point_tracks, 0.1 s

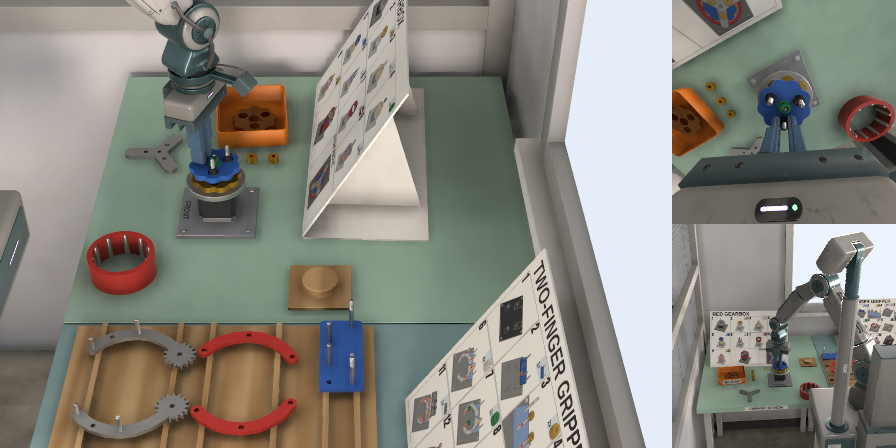R -203 -109 1686, 1 77 64, -36 60 -71, 10. Base. Camera 1104, 0 -77 -64
0: (193.1, 82.9, 1.609)
1: (204.8, 144.8, 1.697)
2: (195.8, 156.0, 1.676)
base: (0.000, 0.000, 0.000)

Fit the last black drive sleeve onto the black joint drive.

0: (193.5, 83.0, 1.609)
1: (204.6, 145.1, 1.697)
2: (196.2, 155.6, 1.676)
